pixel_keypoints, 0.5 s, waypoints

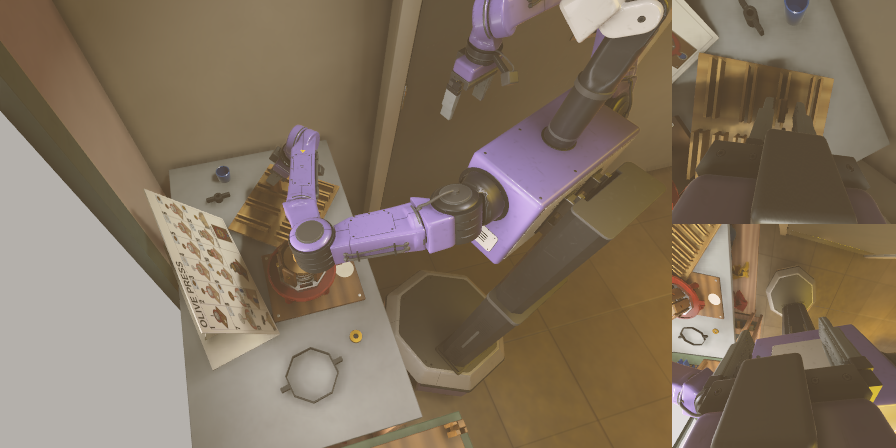R 289 -276 936, -2 52 86, 79 -51 33, 94. L -182 -143 1228, -47 31 83, 38 -77 51, 30. Base. Camera 1085, 2 -52 -86

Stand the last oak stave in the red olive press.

R642250500 L453400501440423494437431507 B500500500
